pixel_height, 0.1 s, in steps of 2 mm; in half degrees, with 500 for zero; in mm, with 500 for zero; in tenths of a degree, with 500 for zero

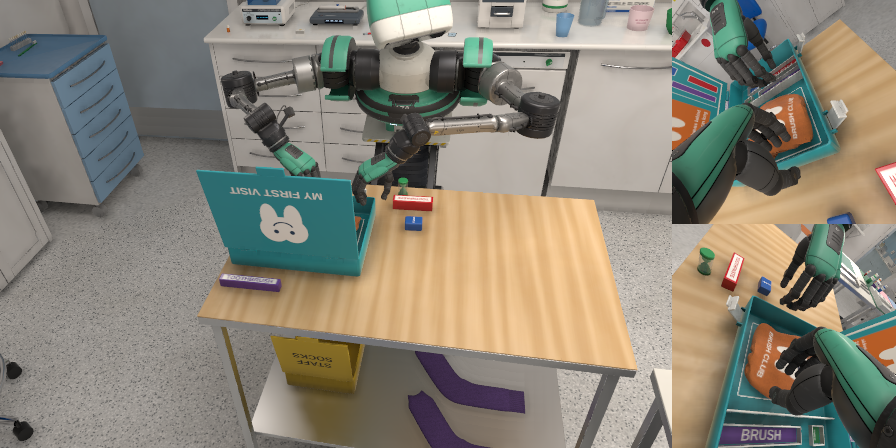R -128 829 1216, 1 100 -1, 87 -1 -49, 24, tips 15 27 125, 21 66 125, 4 66 125, -13 67 122, -28 68 109. L 48 832 1178, 1 100 0, 100 -1 -5, 36, tips 15 -21 124, 21 -72 125, 4 -73 125, -13 -73 122, -28 -75 109. Base. Camera 1739, -4 62 79, 100 6 0

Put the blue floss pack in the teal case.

R305188455500500500501t500500500i500500500r500500500l500499500 L389194452501505500509t500507500i500493500m500493500r500493500l500492500 B500500500
